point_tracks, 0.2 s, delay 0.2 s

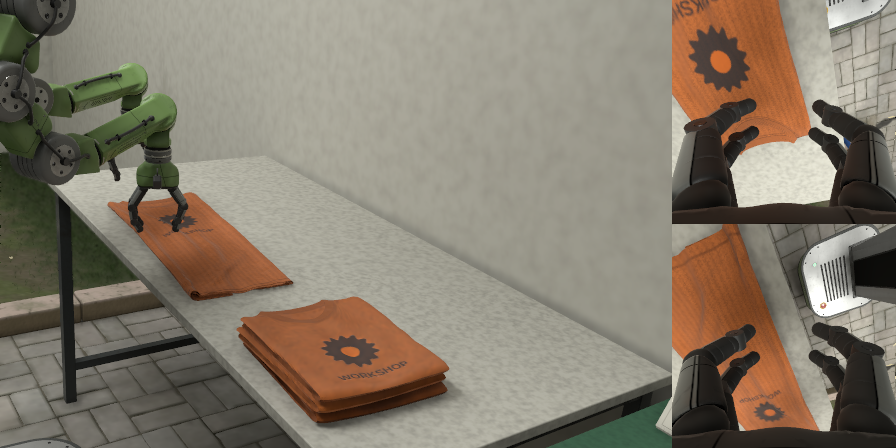R -404 -1 1823, -7 94 33, -97 0 -23, 62, tips 18 -39 146, 18 39 146, -18 39 147, -18 -39 147. L -546 -133 2157, -8 94 34, -97 0 -24, 62, tips 19 39 147, 18 -39 146, -18 -39 147, -18 39 146. Base. Camera 775, 8 -94 -34
0: (156.8, 171.8, 1.783)
1: (175.2, 222.6, 1.833)
2: (138.1, 222.7, 1.814)
3: (0.018, -0.039, 0.146)
4: (0.018, 0.039, 0.146)
5: (-0.018, 0.039, 0.147)
6: (-0.018, -0.039, 0.147)
10: (131.4, 129.8, 2.117)
11: (115.8, 173.3, 2.148)
12: (147.3, 173.6, 2.167)
13: (0.019, 0.039, 0.147)
14: (0.018, -0.039, 0.146)
15: (-0.018, -0.039, 0.147)
16: (-0.018, 0.039, 0.146)
base: (0.000, 0.000, 0.000)

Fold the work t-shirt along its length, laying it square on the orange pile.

0: (146.4, 159.3, 1.844)
1: (164.0, 209.8, 1.887)
2: (128.5, 207.5, 1.882)
3: (0.018, -0.039, 0.147)
5: (-0.018, 0.038, 0.147)
6: (-0.018, -0.038, 0.147)
10: (149.4, 130.7, 2.092)
11: (133.6, 173.9, 2.130)
12: (165.0, 175.9, 2.136)
